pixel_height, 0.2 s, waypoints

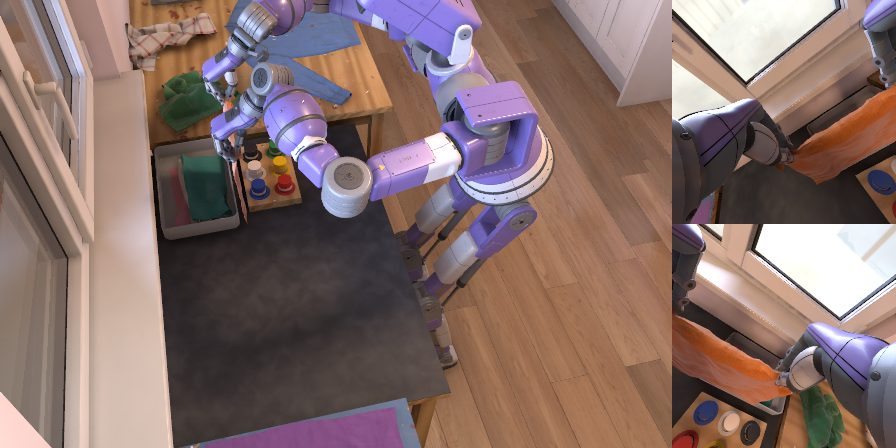R -281 1098 1274, 0 100 0, -98 0 -21, 0, tips 14 38 124, 21 49 125, 4 46 125, -13 47 121. L -243 1097 1098, -1 100 0, 98 1 21, 0, tips 14 -36 126, 22 -49 125, 4 -46 125, -13 -47 121. Base. Camera 1392, 0 78 63, 100 1 0

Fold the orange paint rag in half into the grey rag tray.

R223098295500500500500t507543474i497473485m502488493r500501500 L231149296500500501500t508451471i495527485m502513492r500500500 B500499500
